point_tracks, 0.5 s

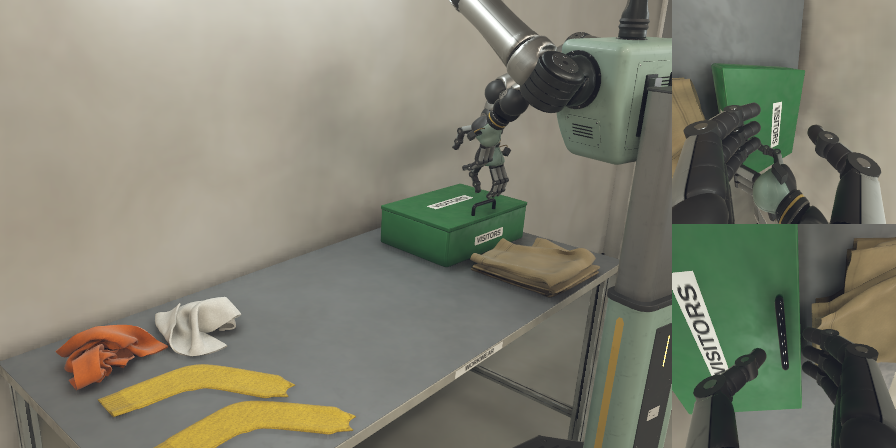R 479 -108 2120, -2 94 33, 66 26 -70, 42, tips 0 -30 145, 23 30 146, 0 29 146, -23 29 147. L 378 -202 1951, -44 55 71, -51 -80 31, 55, tips 0 37 145, 23 -35 146, 0 -35 146, -23 -35 147. Base. Camera 814, 2 -94 -34
0: (488.5, 152.6, 2.080)
1: (477.0, 187.1, 2.142)
2: (492.8, 191.5, 2.099)
3: (0.000, -0.030, 0.145)
4: (0.023, 0.030, 0.146)
5: (0.000, 0.029, 0.146)
6: (-0.023, 0.029, 0.147)
10: (488.1, 127.7, 1.865)
11: (456.4, 144.5, 1.962)
12: (470.8, 164.1, 1.940)
13: (0.000, 0.037, 0.145)
14: (0.023, -0.035, 0.146)
15: (0.000, -0.035, 0.146)
16: (-0.023, -0.035, 0.147)
base: (0.000, 0.000, 0.000)

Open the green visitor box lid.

0: (488.3, 156.9, 2.084)
1: (476.8, 191.2, 2.146)
2: (492.6, 195.7, 2.103)
3: (0.000, -0.031, 0.145)
4: (0.023, 0.029, 0.146)
5: (0.000, 0.028, 0.146)
10: (488.0, 127.7, 1.865)
11: (456.3, 144.4, 1.962)
12: (470.8, 164.2, 1.939)
13: (0.000, 0.038, 0.145)
